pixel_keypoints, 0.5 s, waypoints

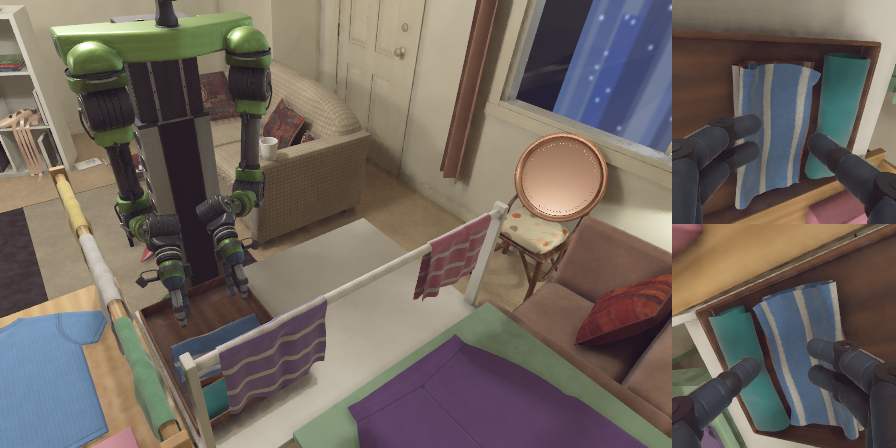R -392 238 1083, 15 97 21, -35 -15 93, 35, tips 0 -27 145, 12 25 147, -12 25 147. L -263 185 1164, 16 96 22, 53 11 -84, 35, tips 0 27 145, 12 -25 147, -12 -26 147. Base. Camera 1004, 5 -80 -59

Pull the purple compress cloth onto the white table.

R338571484349643487349633481t500501500i500499500m500499500 L398536485410602488405596482t500499500i500501500m500501500 B500500500
